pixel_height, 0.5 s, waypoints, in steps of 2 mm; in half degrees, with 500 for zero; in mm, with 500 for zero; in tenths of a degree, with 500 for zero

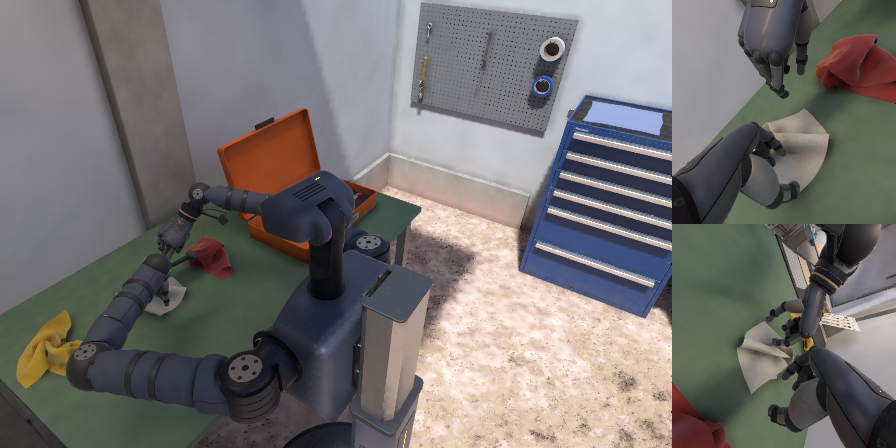R -512 906 1099, -40 91 14, -33 0 -94, 25, tips 15 19 125, 15 75 125, 6 43 74, -10 40 66, -22 39 60. L -515 954 962, 0 100 0, 65 0 -76, 25, tips 15 -19 124, 15 -74 125, 6 -43 74, -10 -41 66, -21 -39 60. Base. Camera 1803, 0 58 82, 100 -1 0

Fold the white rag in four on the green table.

R172254449500500500499t500500499i500500500m500500500r500500499l501500500 L165299414500490500499t500499500i499500500m500500500r500500500l500500500 B500500500
